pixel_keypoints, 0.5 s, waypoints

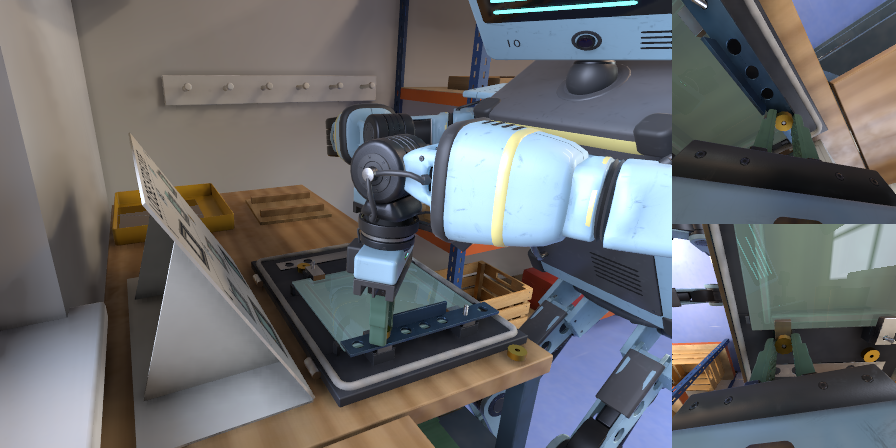R 87 43 791, -1 94 34, -81 20 -56, 22. L 58 133 541, -2 94 35, -34 32 -88, 22. Base. Camera 372, 1 -94 -35

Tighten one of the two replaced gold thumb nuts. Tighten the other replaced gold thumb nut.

R548441500557529506534540495 L549526503539674488549639514
